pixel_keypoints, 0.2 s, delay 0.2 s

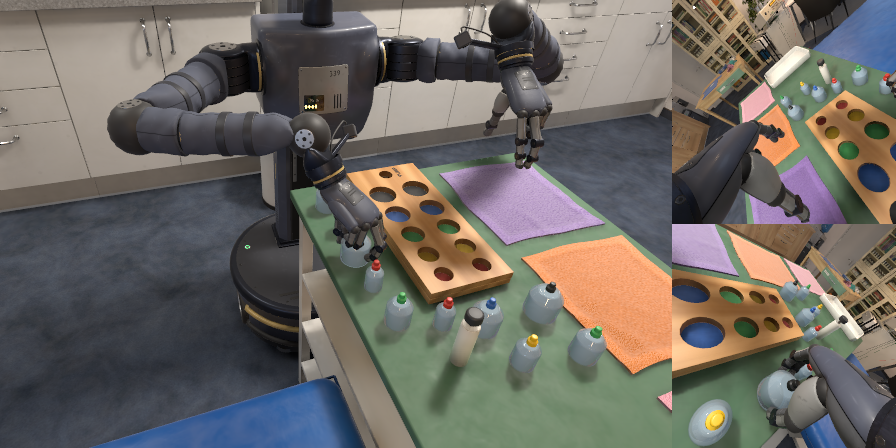R 38 40 849, -6 78 63, 82 39 -41, 49, tips 15 13 124, 24 77 125, 6 77 125, -10 40 59, -21 40 54. L 316 -146 862, -5 78 63, -30 -61 73, 96, tips 15 12 123, 23 -106 124, 6 -106 125, -10 -40 66, -21 -39 60. Base. Camera 600, 5 -78 -63

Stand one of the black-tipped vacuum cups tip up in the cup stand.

R529413462510490462535508469t501515498i499492499m500493498r500501498l500501499 L687289500t500500500i499500500m500500500r500500500l500500500 B500500500
